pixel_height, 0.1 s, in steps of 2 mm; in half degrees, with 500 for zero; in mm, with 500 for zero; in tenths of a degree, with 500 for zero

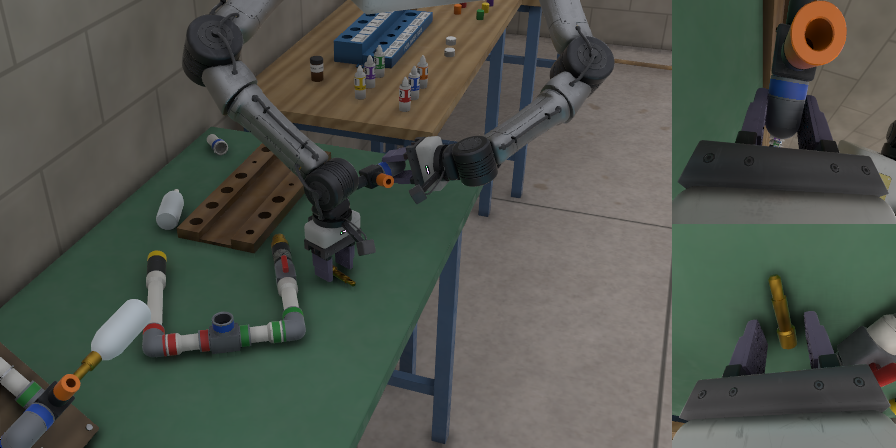R -26 890 1262, 0 100 0, -70 0 -72, 43. L 95 794 1462, -84 29 46, -25 -96 15, 34. Base. Camera 1730, -1 53 84, 100 3 0

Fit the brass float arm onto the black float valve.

R333267418500500501460 L393165468500500500466 B500500500
